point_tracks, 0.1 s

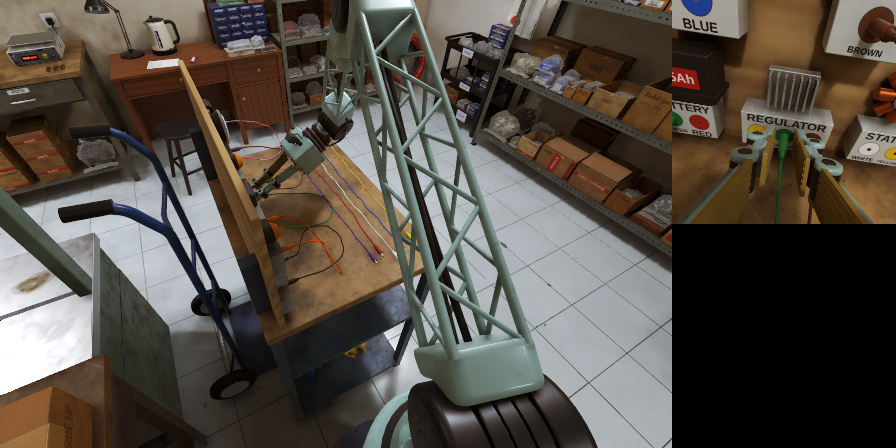R -258 -100 1005, -76 64 8, -48 -64 60, 24. Camera 1585, 0 -69 -73
0: (282.1, 167.0, 0.996)
1: (256.3, 195.8, 0.992)
2: (251.8, 187.9, 1.018)

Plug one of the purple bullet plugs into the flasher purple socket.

0: (288.7, 161.3, 0.994)
1: (262.8, 190.1, 0.990)
2: (258.2, 182.3, 1.016)
